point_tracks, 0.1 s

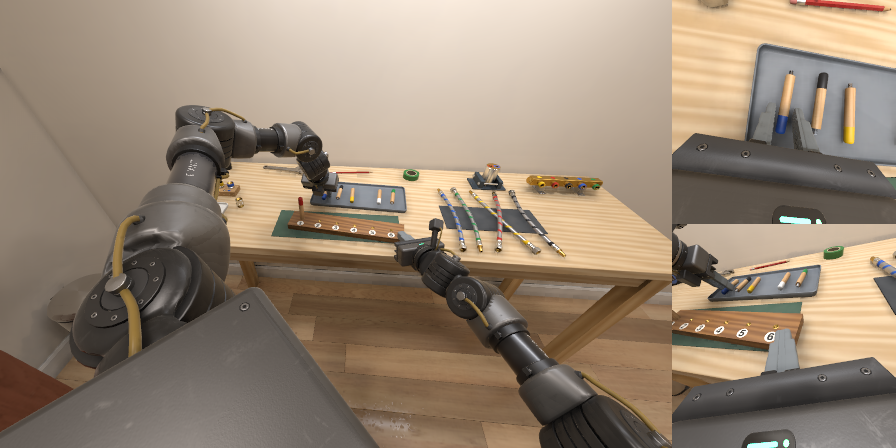R 187 34 734, -20 -35 92, 98 -13 16, 0. L -39 -110 922, 12 29 95, 98 14 -16, 24. Camera 535, 0 -76 -65
0: (422.6, 254.6, 0.624)
1: (397.9, 235.5, 0.732)
2: (404.5, 234.5, 0.735)
10: (318.0, 176.5, 0.808)
11: (330.0, 192.9, 0.918)
12: (318.0, 191.4, 0.926)

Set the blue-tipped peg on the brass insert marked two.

0: (422.6, 255.9, 0.627)
1: (398.0, 237.4, 0.737)
2: (404.6, 236.4, 0.740)
10: (318.0, 176.6, 0.810)
11: (329.1, 192.9, 0.921)
12: (319.0, 191.6, 0.927)
